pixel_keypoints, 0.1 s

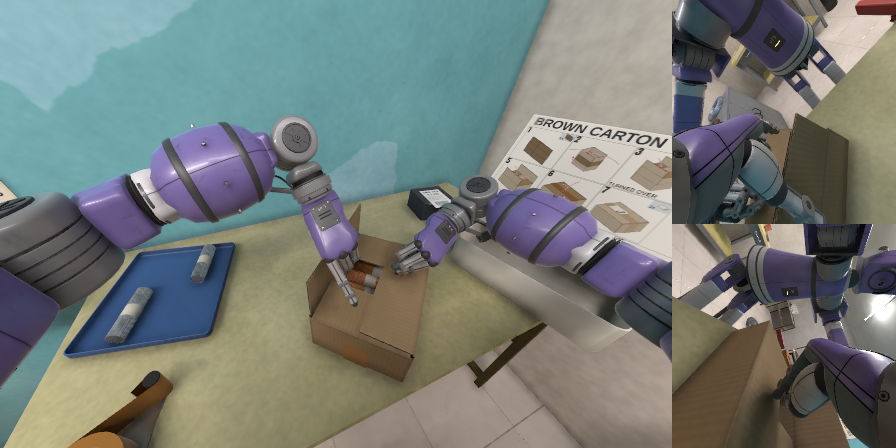R 131 95 473, -66 55 51, -40 31 -86, 0, tips 9 44 121, 21 44 123, 6 44 68, -10 42 60. L 6 76 416, 24 62 75, -40 -64 66, 80, tips 31 17 121, 22 -123 116, 6 -34 78, -9 -31 73. Base. Camera 482, 0 -80 -60

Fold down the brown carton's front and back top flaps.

R612524502561564502560571502t502498501i500507502m500500499r500500500 L507515477509544479533604485t499500500i500500500m500500500r500500500 B500500500
